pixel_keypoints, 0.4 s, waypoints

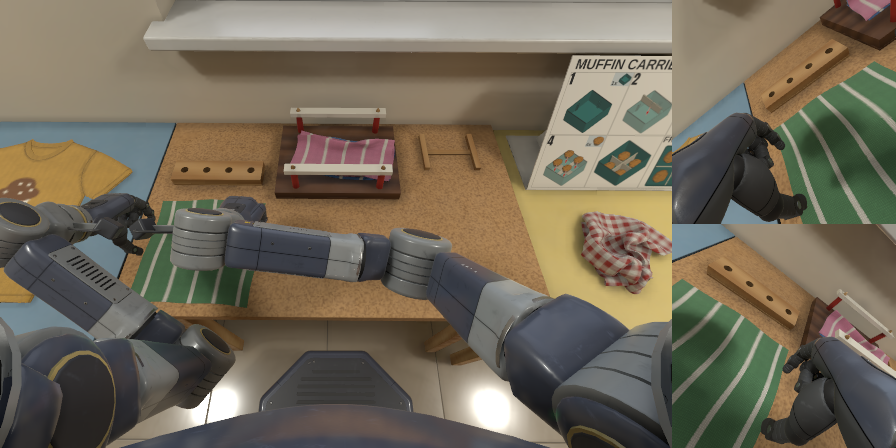R -190 22 620, -5 50 86, 4 -86 50, 41, tips 15 8 124, 15 85 125, 6 43 74, -10 40 66, -21 39 60. L -389 18 623, 6 51 86, -3 86 -50, 41, tips 15 -8 124, 14 -85 126, 7 -44 74, -10 -40 66, -22 -39 60. Base. Head 0 60. Camera 621, 0 -50 -87

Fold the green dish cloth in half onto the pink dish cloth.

R391473520404538520409503514t500501500i499500500m500500500r500500500l500500500 L270469519304540514316496518t499500501i500500500m500500500r500500500l500500500 B500500500
